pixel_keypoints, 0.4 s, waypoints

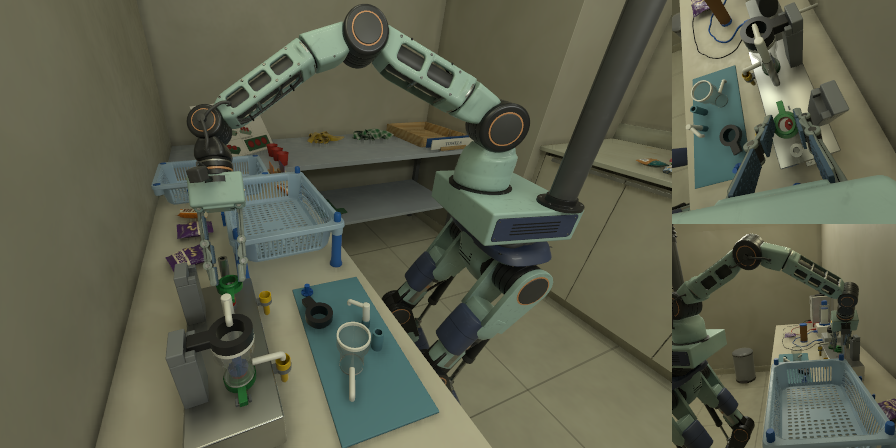R -202 89 562, 14 99 -8, -96 12 -27, 34. Base. Camera 509, 3 -87 -49

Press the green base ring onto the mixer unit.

R381488471395583488384586503 B500500500
